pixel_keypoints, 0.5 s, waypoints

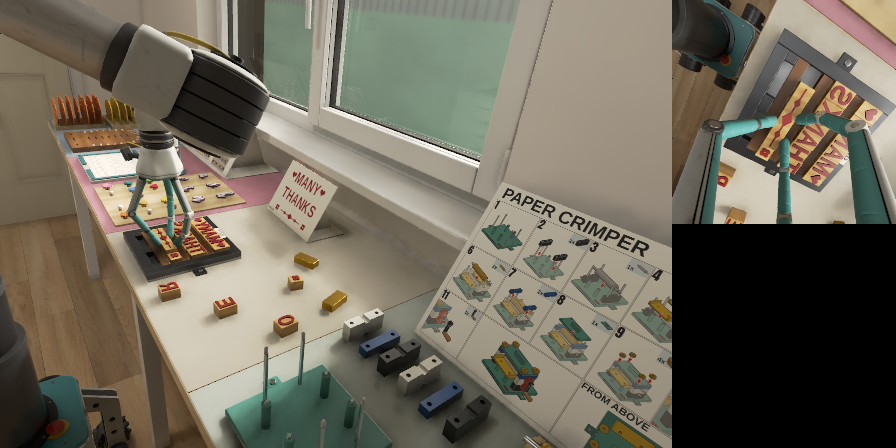R -356 32 899, -9 89 45, 79 -20 58, 30, tips 0 -17 199, 20 13 199, -20 12 198. Base. Camera 495, 9 -89 -44

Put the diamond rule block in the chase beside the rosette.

R328446503318529499346521503t500491500i510506500m490506500 B500500500
